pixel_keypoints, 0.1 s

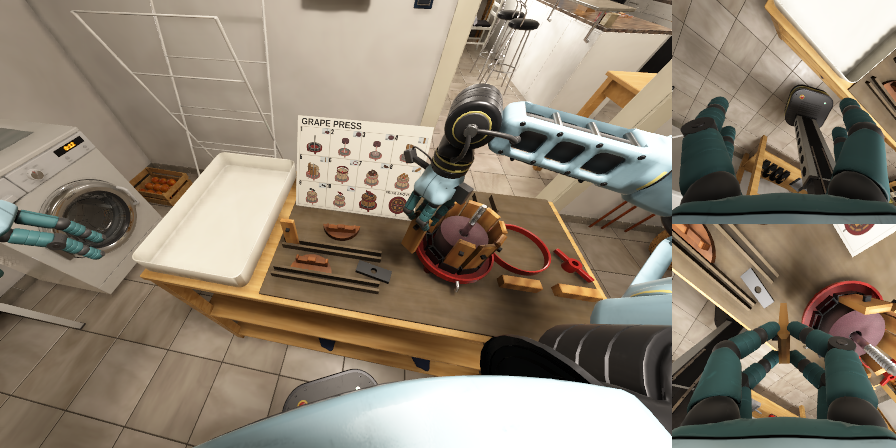R 188 -13 485, -1 61 79, 82 -44 36, 6, tips 19 -12 130, 19 11 131, -19 12 131, -19 -11 131. L -454 60 348, 0 61 79, 87 -39 30, 112, tips 19 66 131, 19 -66 131, -19 -66 131, -19 66 131. Base. Camera 1462, 0 -62 -79

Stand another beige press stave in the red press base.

R643421501611490504618486496t500511495i500482491m500482491r500519491 L119480500259529500153586500 B500500500
